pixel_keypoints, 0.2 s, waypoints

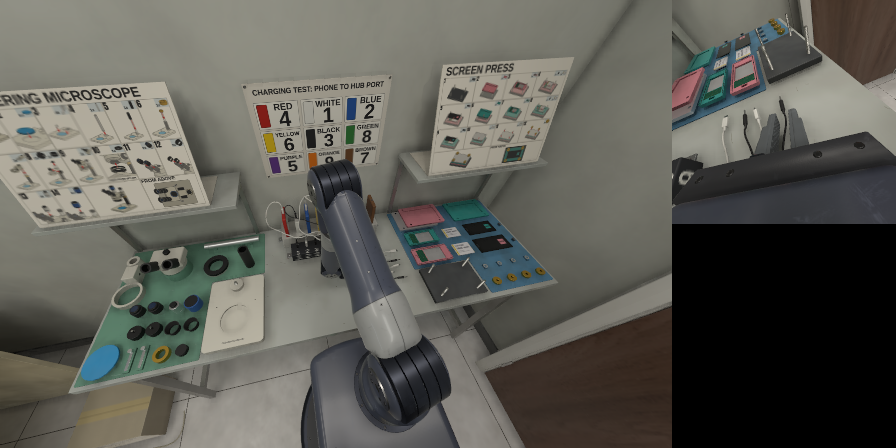R 185 186 808, 89 24 38, 7 76 -64, 16. Base. Head -12 48. Camera 762, 0 -67 -74

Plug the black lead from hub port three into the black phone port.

R523570511550571509552583508 B500500500 E500500
